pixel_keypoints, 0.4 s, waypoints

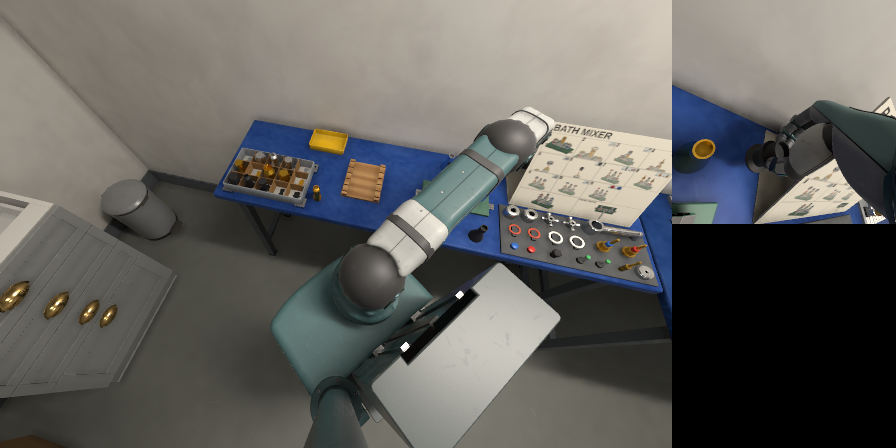R 631 -230 951, 11 54 84, 62 -70 36, 25, tips 16 25 124, 21 65 125, 4 65 125. Base. Head -38 62. Camera 856, 0 -47 -88

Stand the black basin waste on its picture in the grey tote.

R686338421667388432671381427t501514497i500491498m501494498 B500500500 E499500
